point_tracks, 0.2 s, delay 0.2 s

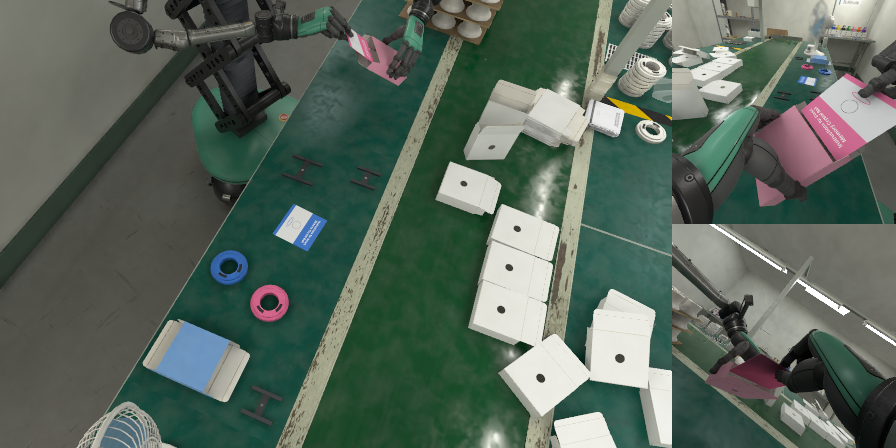R 31 -512 1261, 80 34 50, 60 -42 -68, 0, tips 15 42 124, 17 53 125, 7 45 63, -10 43 56, -22 42 51. L 144 -482 1352, -69 50 53, -16 -81 57, 96, tips 15 17 121, 21 -113 121, 4 -108 124, -13 -108 121, -28 -106 101. Base. Camera 1039, 6 -50 -86
0: (310.1, 9.4, 1.202)
1: (344.3, 37.1, 1.268)
2: (348.8, 32.0, 1.254)
3: (0.015, 0.042, 0.124)
4: (0.017, 0.053, 0.125)
5: (0.007, 0.045, 0.063)
6: (-0.010, 0.043, 0.056)
7: (-0.022, 0.042, 0.051)
10: (416.7, 27.9, 1.289)
11: (380.3, 45.8, 1.385)
12: (389.0, 70.1, 1.320)
13: (0.015, 0.017, 0.121)
14: (0.021, -0.113, 0.121)
15: (0.004, -0.108, 0.124)
16: (-0.013, -0.108, 0.121)
17: (-0.028, -0.106, 0.101)
base: (0.000, 0.000, 0.000)

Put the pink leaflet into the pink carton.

0: (331.1, 19.9, 1.241)
1: (362.3, 47.0, 1.310)
2: (367.2, 42.1, 1.296)
3: (0.016, 0.052, 0.120)
4: (0.018, 0.042, 0.121)
6: (-0.010, 0.042, 0.057)
7: (-0.021, 0.041, 0.052)
10: (416.9, 28.1, 1.289)
11: (380.5, 45.9, 1.385)
12: (389.2, 70.2, 1.320)
13: (0.014, 0.007, 0.124)
14: (0.021, -0.103, 0.125)
15: (0.004, -0.104, 0.125)
16: (-0.012, -0.106, 0.121)
17: (-0.028, -0.106, 0.102)
